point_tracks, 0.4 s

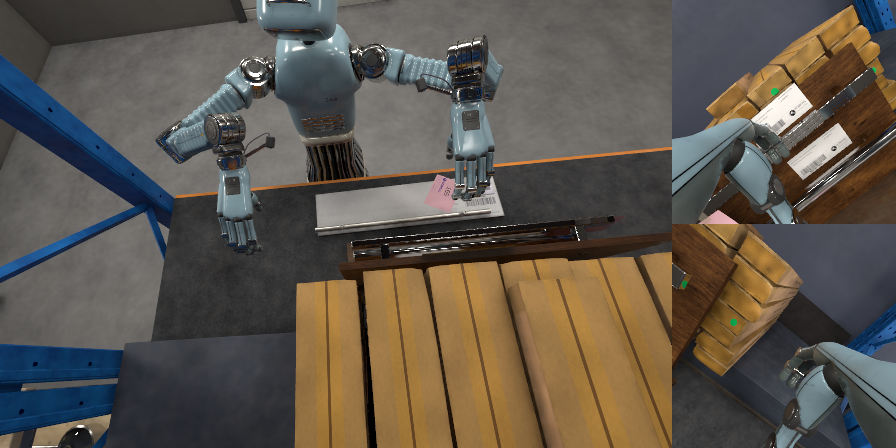R -200 8 823, 12 41 91, 5 91 -42, 94, tips 16 32 128, 25 143 127, 6 143 127, -11 144 122, -28 146 107. L 277 -115 763, 11 40 91, -5 -91 41, 94, tips 16 -32 128, 25 -143 127, 6 -143 127, -11 -144 122, -28 -144 107. Camera 957, -11 -39 -92
0: (236.9, 204.4, 0.715)
1: (256.7, 206.1, 0.847)
2: (254.3, 247.7, 0.800)
3: (0.016, 0.032, 0.128)
4: (0.025, 0.143, 0.127)
5: (0.006, 0.143, 0.127)
6: (-0.011, 0.144, 0.122)
7: (-0.028, 0.146, 0.107)
10: (467.3, 140.8, 0.654)
11: (449.4, 153.2, 0.787)
12: (459.0, 194.9, 0.740)
13: (0.016, -0.032, 0.128)
14: (0.025, -0.143, 0.127)
15: (0.006, -0.143, 0.127)
16: (-0.011, -0.144, 0.122)
17: (-0.028, -0.144, 0.107)

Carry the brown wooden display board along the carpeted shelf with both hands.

0: (262.6, 191.7, 0.690)
1: (281.2, 204.9, 0.814)
2: (280.2, 234.8, 0.773)
3: (0.016, 0.045, 0.128)
4: (0.025, 0.123, 0.127)
5: (0.006, 0.123, 0.127)
6: (-0.011, 0.123, 0.122)
7: (-0.027, 0.127, 0.106)
10: (489.7, 135.9, 0.644)
11: (469.2, 157.7, 0.769)
12: (478.2, 187.6, 0.730)
13: (0.016, -0.043, 0.127)
14: (0.025, -0.123, 0.127)
15: (0.006, -0.123, 0.127)
16: (-0.011, -0.123, 0.122)
17: (-0.028, -0.125, 0.107)
